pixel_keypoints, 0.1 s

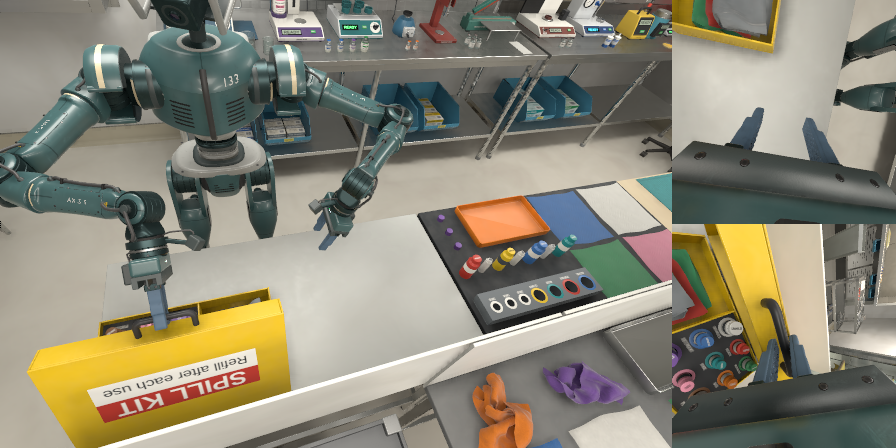R -321 177 640, 14 99 7, 29 2 -96, 16. L -41 34 951, -44 62 65, -25 -78 57, 56. Base. Camera 961, 13 -62 -77

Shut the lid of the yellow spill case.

R315545503328637500325644508 L504475500 B500500500
